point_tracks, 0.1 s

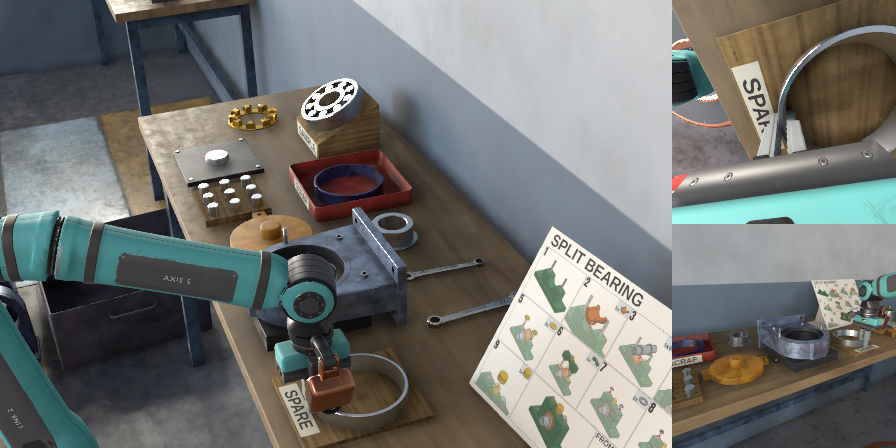R -32 290 1557, 4 86 50, 94 -20 26, 9. Camera 1054, -5 -86 -50
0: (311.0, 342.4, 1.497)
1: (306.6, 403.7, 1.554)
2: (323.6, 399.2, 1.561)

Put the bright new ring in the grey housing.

0: (310.6, 342.5, 1.497)
1: (309.2, 402.9, 1.555)
2: (320.8, 399.8, 1.560)
